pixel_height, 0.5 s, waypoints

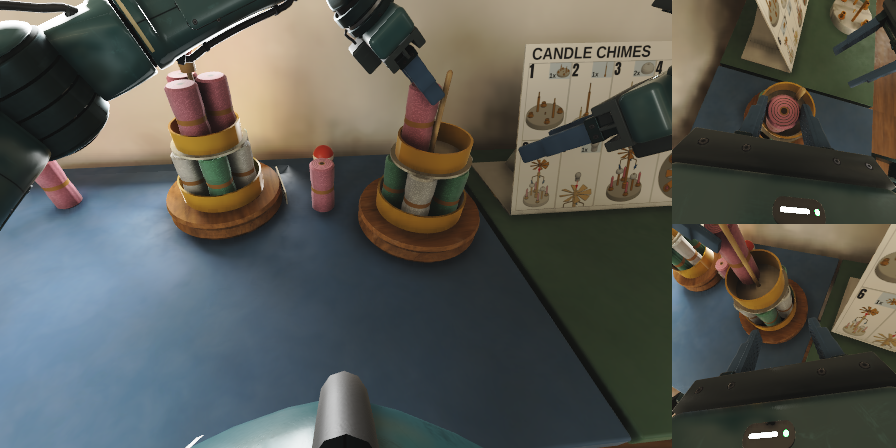R 268 185 349, -42 71 57, 80 0 59, 66. L 127 148 442, 70 71 11, 15 1 -99, 45. Base. Head 1 43. Camera 394, 0 68 73, 100 0 0

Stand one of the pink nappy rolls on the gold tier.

R547142209 L425088242500500500496 B500500500
